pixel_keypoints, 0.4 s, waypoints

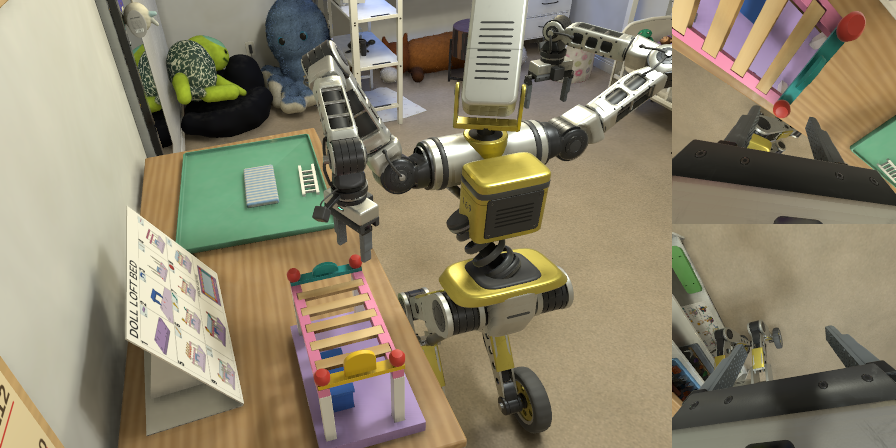R 621 -368 1572, 8 80 60, 97 -20 14, 110. L 36 46 1070, 8 80 60, -62 -43 65, 65. Base. Camera 913, -8 -80 -60

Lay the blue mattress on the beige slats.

R713255500 L469429603454483600497511593 B500500500
